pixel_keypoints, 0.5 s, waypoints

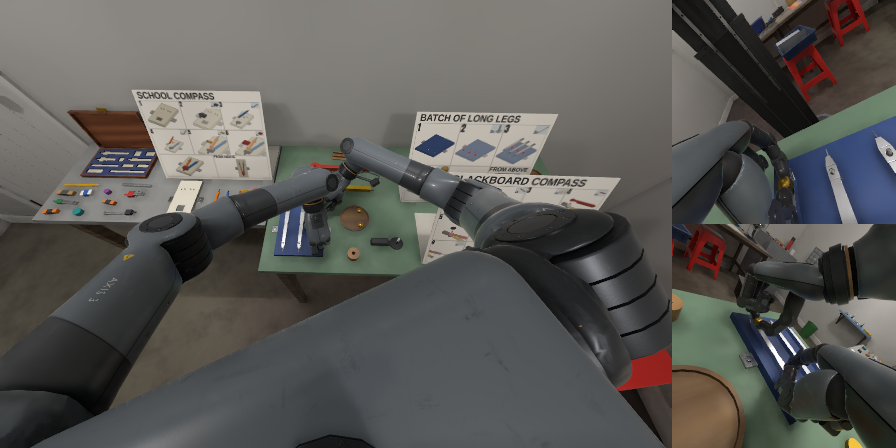R -21 -59 802, -13 54 83, -84 38 -38, 0, tips 35 77 94, 30 110 120, 6 40 65, -13 38 59. L -64 65 731, 0 48 88, -27 -85 46, 3, tips 17 -31 107, 25 -57 109, 6 -45 64, -14 -43 57. Base. Head -24 61. Camera 696, 0 -48 -88

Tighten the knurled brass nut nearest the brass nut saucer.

R497441503495474503491477503t500500500i500496502m500499500r500500500 L476504498480527495478532502t501494498i500506497m500500500r500500500 B500500500
